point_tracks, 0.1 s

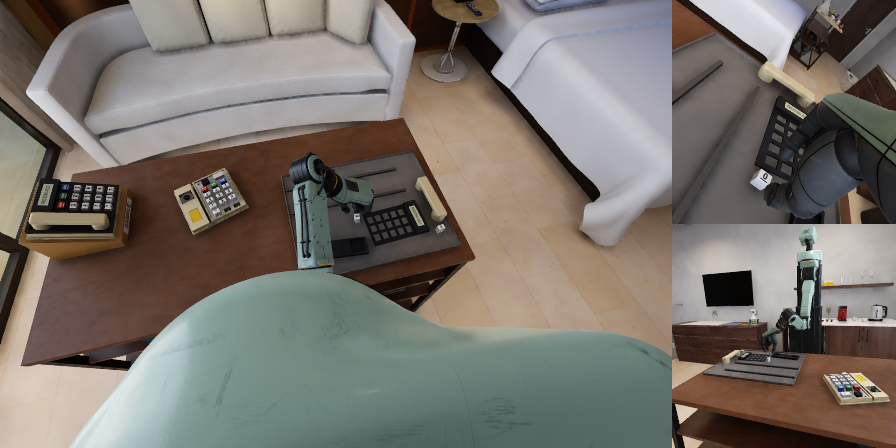R 61 -51 904, 5 49 87, 99 -16 4, 18, tips 20 30 149, 20 83 150, 8 52 89, -13 49 79. Base. Head -20 60. Camera 1646, 0 -49 -87
0: (355.0, 183.8, 0.800)
1: (348.5, 207.8, 0.904)
2: (360.5, 205.9, 0.905)
3: (0.020, 0.030, 0.149)
4: (0.020, 0.083, 0.150)
5: (0.008, 0.052, 0.089)
6: (-0.013, 0.049, 0.079)
base: (0.000, 0.000, 0.000)
head: (-0.353, 1.055)

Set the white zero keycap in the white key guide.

0: (357.0, 186.5, 0.811)
1: (350.3, 209.7, 0.916)
2: (362.1, 208.4, 0.916)
4: (0.020, 0.082, 0.149)
